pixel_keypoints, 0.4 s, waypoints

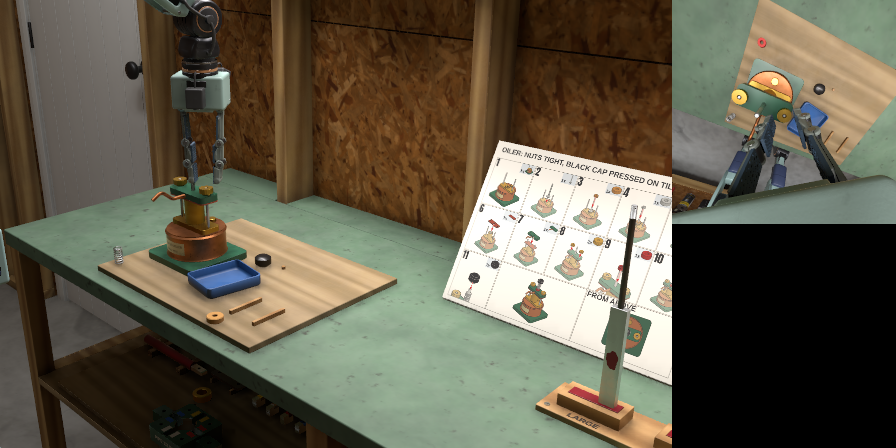R -245 -99 1514, -1 93 36, 100 4 -9, 34. Base. Camera 650, 0 -93 -36

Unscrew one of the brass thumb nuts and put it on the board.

R367345505360434514380441496 B500500500
